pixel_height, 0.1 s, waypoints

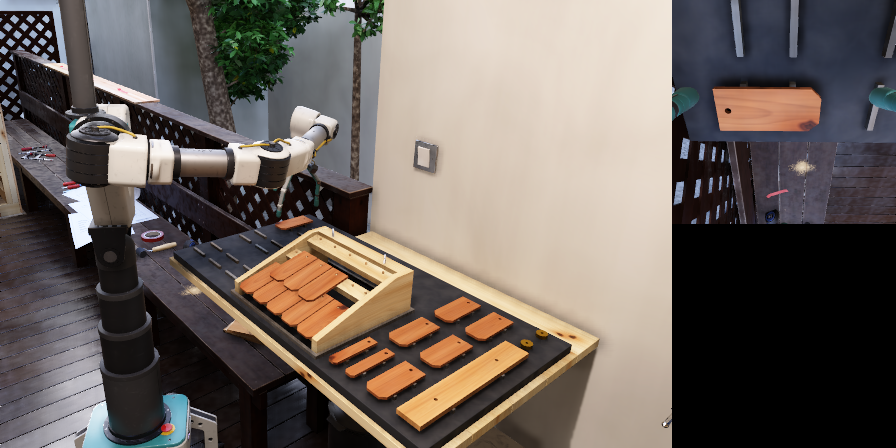R -129 643 1693, -16 97 20, -97 -12 -20, 160, tips 0 -86 199, 75 43 199, -75 43 199. Base. Camera 764, 1 39 92, 100 -3 0

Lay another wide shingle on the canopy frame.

R287208079500500500500t500501500i500499500m500500500 B500500500
